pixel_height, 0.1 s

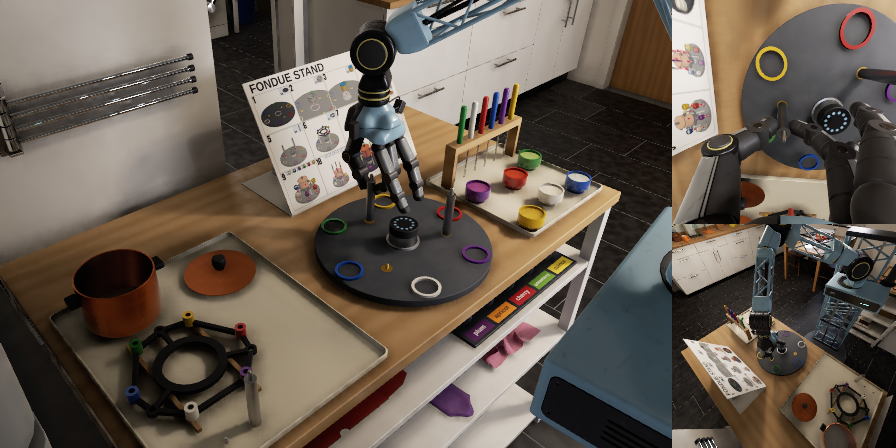R 76 614 1030, 2 100 -3, 75 -3 -66, 11, tips 0 -19 175, 30 94 176, 0 15 177, -30 103 174. Camera 727, 0 57 82, 100 0 0

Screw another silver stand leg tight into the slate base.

R372183111500500500489t500520492i500500500m500472486r500505496
